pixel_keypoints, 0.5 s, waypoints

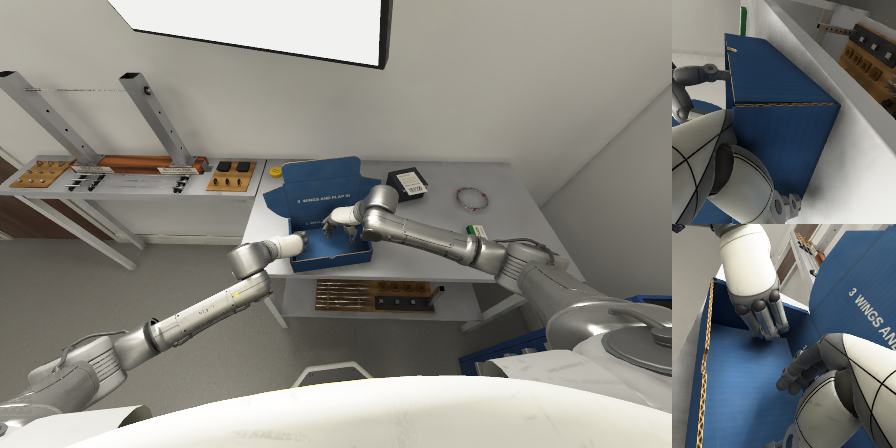R 13 45 789, -1 61 79, -90 -35 26, 59, tips 12 14 134, 25 85 135, 6 92 138, -11 86 132. L -147 62 810, -14 -15 98, -98 13 -12, 10, tips 16 -36 133, 24 -62 133, 6 -64 133, -11 -63 131. Base. Head -6 53. Camera 1488, 0 -60 -80

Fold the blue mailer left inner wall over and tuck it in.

R507467419516512430496501428t501506499i500497500m500492498r500498500 L451525463446519469461516471t499508501i501490502m500491502r500489501 B500500499
